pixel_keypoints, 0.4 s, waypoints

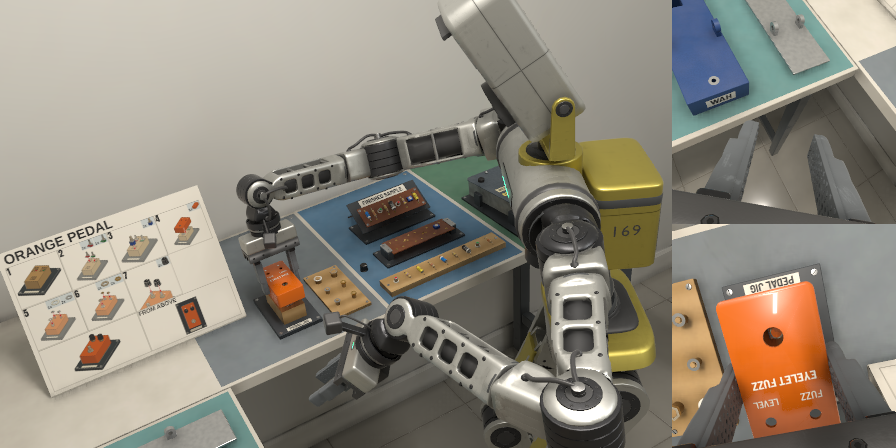R -116 122 1529, 21 90 39, -88 35 -32, 59. L -22 256 1146, -62 57 53, 19 -55 81, 39. Base. Camera 982, -14 -84 -53

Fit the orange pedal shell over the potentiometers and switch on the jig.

R431517507460583505430601508 L534686500 B500500500
